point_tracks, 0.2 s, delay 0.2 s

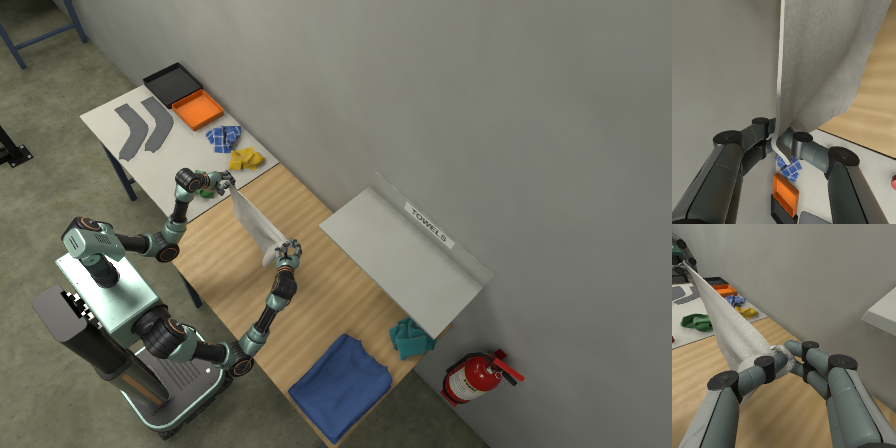R -179 76 1776, 0 -62 79, 100 -7 -6, 0, tips 0 -4 141, 12 8 145, -12 9 145. L -435 -168 1886, 44 -4 90, -58 75 31, 0, tips 0 3 141, 12 -5 145, -12 -7 144. Base. Camera 1944, 10 -50 -86
0: (285.9, 264.0, 1.681)
1: (286.0, 242.8, 1.776)
2: (291.1, 242.5, 1.775)
3: (0.000, -0.004, 0.141)
4: (0.012, 0.008, 0.145)
5: (-0.012, 0.009, 0.145)
10: (208.8, 180.7, 1.778)
11: (227.6, 184.0, 1.889)
12: (230.1, 180.2, 1.883)
13: (0.000, 0.003, 0.141)
14: (0.012, -0.005, 0.145)
15: (-0.012, -0.007, 0.144)
base: (0.000, 0.000, 0.000)

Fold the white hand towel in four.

0: (287.0, 263.5, 1.684)
1: (285.8, 243.5, 1.781)
2: (290.7, 242.2, 1.779)
3: (0.000, 0.017, 0.127)
4: (0.012, -0.014, 0.133)
5: (-0.012, -0.013, 0.134)
10: (208.6, 180.8, 1.781)
11: (227.6, 184.3, 1.892)
12: (230.2, 180.5, 1.885)
13: (0.000, -0.017, 0.127)
14: (0.012, 0.014, 0.133)
15: (-0.012, 0.014, 0.133)
